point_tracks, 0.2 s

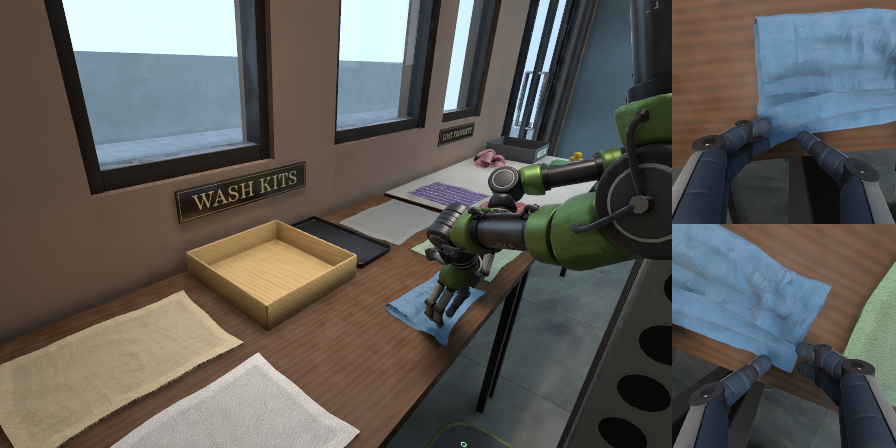R 354 129 945, -21 87 44, 22 -39 89, 27, tips 0 -23 146, 12 21 147, -12 22 147. L 234 195 805, -15 88 45, 81 -16 57, 27, tips 0 22 145, 12 -22 147, -12 -22 147. Base. Camera 546, 4 -91 -41
0: (493.2, 233.2, 0.892)
1: (475.6, 278.8, 0.924)
2: (473.6, 269.3, 0.966)
3: (0.000, -0.023, 0.146)
4: (0.012, 0.021, 0.147)
5: (-0.012, 0.022, 0.147)
10: (459.8, 267.5, 0.750)
11: (449.9, 310.1, 0.818)
12: (435.9, 316.5, 0.791)
13: (0.000, 0.022, 0.145)
14: (0.012, -0.022, 0.147)
15: (-0.012, -0.022, 0.147)
base: (0.000, 0.000, 0.000)

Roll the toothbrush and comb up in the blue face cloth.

0: (491.9, 234.4, 0.890)
1: (475.0, 280.1, 0.923)
2: (476.0, 271.2, 0.963)
3: (0.000, -0.022, 0.146)
10: (459.4, 268.7, 0.748)
11: (450.0, 311.1, 0.817)
12: (438.1, 319.5, 0.786)
13: (0.000, 0.022, 0.146)
